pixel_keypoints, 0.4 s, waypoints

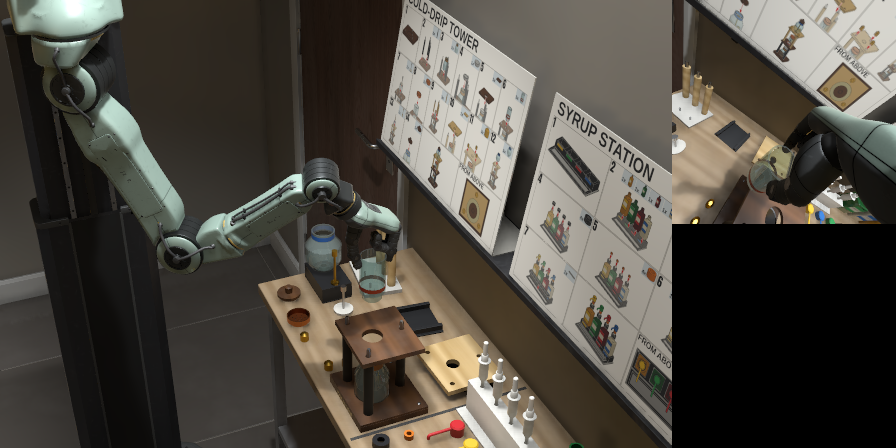R 81 72 2128, 1 84 54, 93 -21 31, 34, tips 19 19 149, 19 91 150, 8 54 76, -13 51 68. Base. Camera 1520, -1 -84 -54

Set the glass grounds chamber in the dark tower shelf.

R537513469528588471545582469t500510499i501490499m500500500r500500500 B500500500
